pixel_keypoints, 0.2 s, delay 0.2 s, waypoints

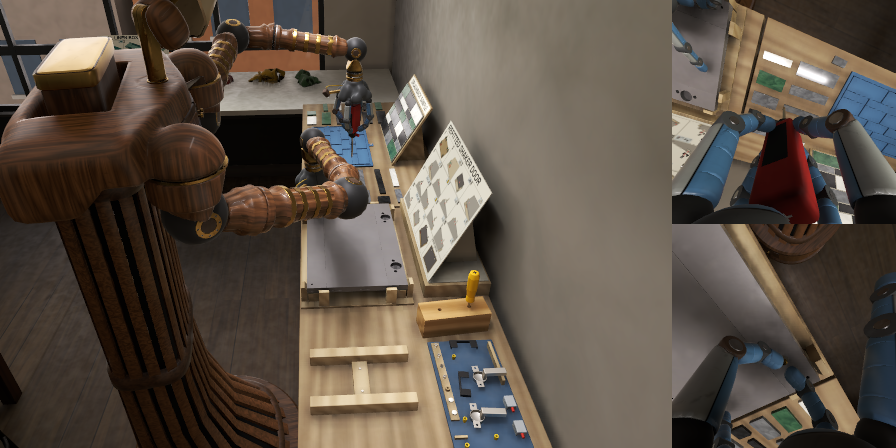R -74 -38 1847, 1 82 57, -27 -54 79, 10, tips 0 -15 163, 143 0 161, 0 15 163, -141 0 161. L 64 -367 1957, -1 82 57, -92 -22 31, 39, tips 0 30 178, 30 0 178, 0 -28 177, -28 0 177. Base. Camera 1097, -1 -82 -57

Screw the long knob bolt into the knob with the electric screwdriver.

R477436498479485496477475501t500499500i504500496m500501500r496500497 L517304498511349497521352499t498475487i459503471m505532481r537499477 B501499500
